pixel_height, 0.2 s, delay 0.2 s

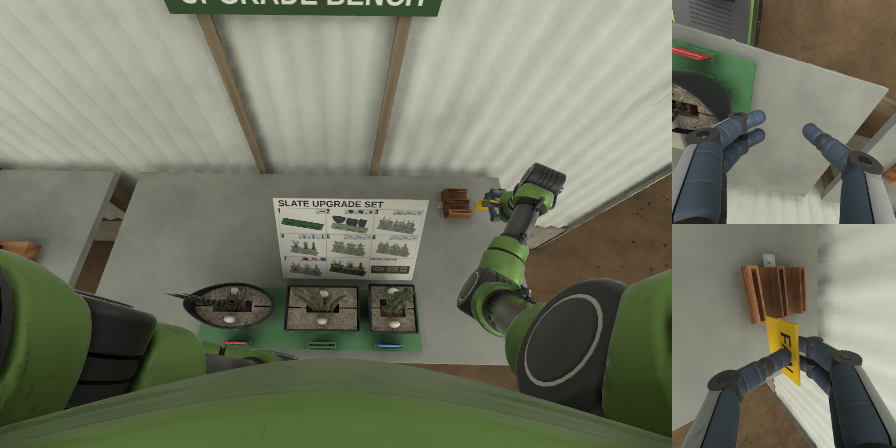R 497 821 462, 0 84 55, 4 -55 83, 0, tips 0 -1 138, 12 13 147, -12 13 147. L -500 725 63, -1 99 15, -99 2 -15, 40, tips 0 29 146, 12 -28 146, -12 -28 147. Base. Camera 941, 0 90 43, 100 0 0

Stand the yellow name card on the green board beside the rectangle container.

R519237128500503499501t500502499i500498499m500497499 L122332216500500500500t500499500i500499500m500499500 B500500500
